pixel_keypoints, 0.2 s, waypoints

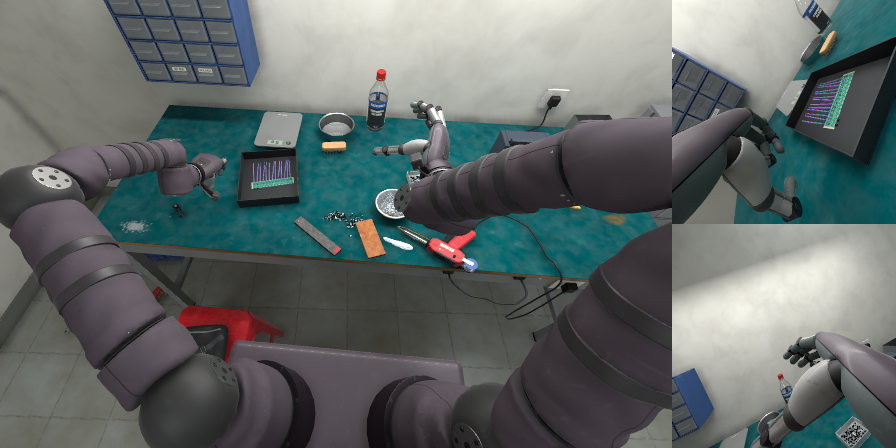R 135 -210 687, -57 -45 69, 66 -75 5, 114, tips 15 -24 137, 21 109 141, 4 109 141, -13 110 136, -28 111 118. L -395 -143 1033, -20 25 95, -39 87 -31, 20, tips 15 -15 122, 15 -65 123, 6 -35 80, -9 -32 70, -22 -32 62. Camera 868, 0 -56 -83

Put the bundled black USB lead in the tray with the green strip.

R603380500 L356415492358447490369430495t501502501i500502500m500500499r500500500l500500500
